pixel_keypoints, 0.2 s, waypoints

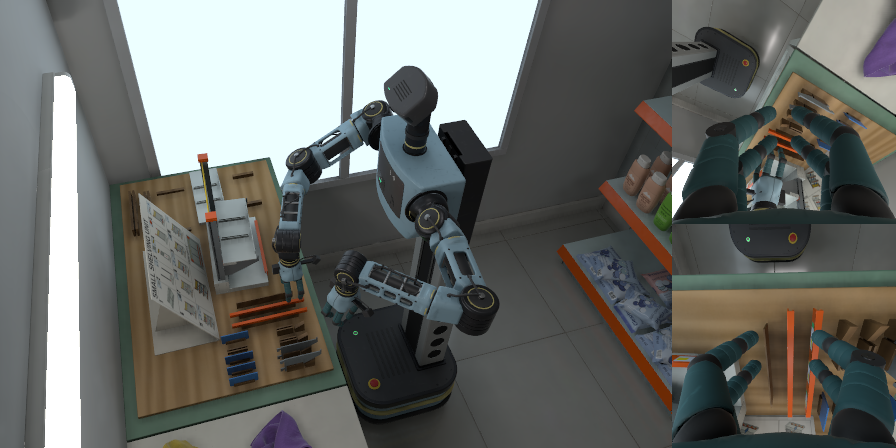R -137 196 1883, -1 67 74, 27 72 -64, 54, tips 18 -34 131, 19 36 131, -19 37 131, -19 -34 131. L 11 242 1639, -11 61 78, -70 51 -50, 15, tips 19 15 131, 19 -16 131, -19 -15 131, -19 16 131. Base. Camera 1611, 2 -68 -73

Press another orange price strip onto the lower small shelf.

R453561501453587497457608504t500512500i500488500m500488500r500512500 L509597500498640499508626501t500500499i500500499m500499500r500500500 B500500500
